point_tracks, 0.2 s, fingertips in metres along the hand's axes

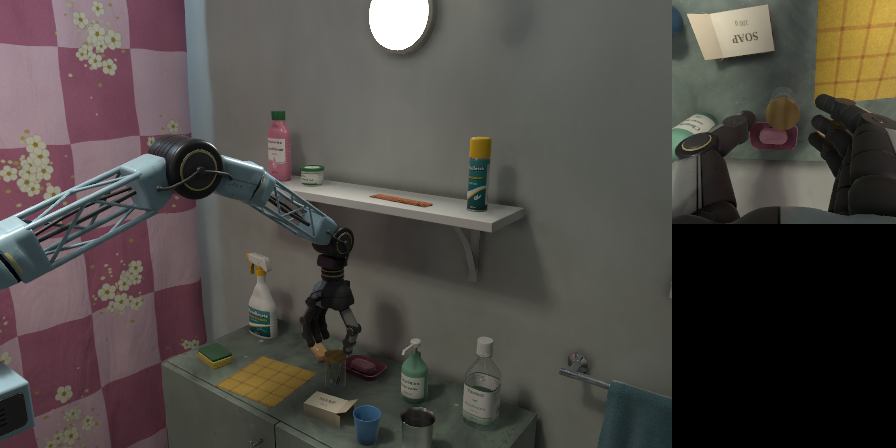R -9 309 1484, 0 97 24, -77 -16 62, 76, tips 0 -51 176, 30 49 178, 0 49 178, -30 49 178. Camera 805, -1 -97 -25
0: (331.6, 297.3, 1.455)
1: (345.9, 345.0, 1.454)
2: (318.0, 334.6, 1.514)
3 thumb: (0.000, -0.051, 0.176)
4 index: (0.030, 0.049, 0.178)
5 middle: (0.000, 0.049, 0.178)
6 ring: (-0.030, 0.049, 0.178)

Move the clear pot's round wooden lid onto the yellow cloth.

0: (334.7, 305.2, 1.466)
1: (348.9, 352.5, 1.465)
2: (321.2, 342.0, 1.525)
4 index: (0.030, 0.048, 0.178)
5 middle: (0.000, 0.048, 0.178)
6 ring: (-0.030, 0.048, 0.178)
